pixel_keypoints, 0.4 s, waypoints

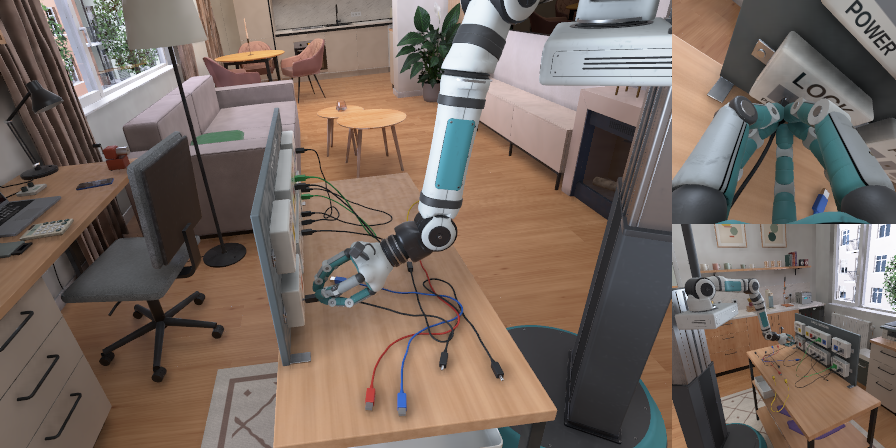R -27 133 817, -85 49 19, 8 -23 97, 9, tips 0 -12 146, 10 -4 146, 7 10 145, -7 11 146, -13 -6 147. Base. Camera 1410, -9 -87 -48

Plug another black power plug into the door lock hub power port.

R535557501482600504483594493t500501500i498501499m498498499r502495498l504502498 B500500500
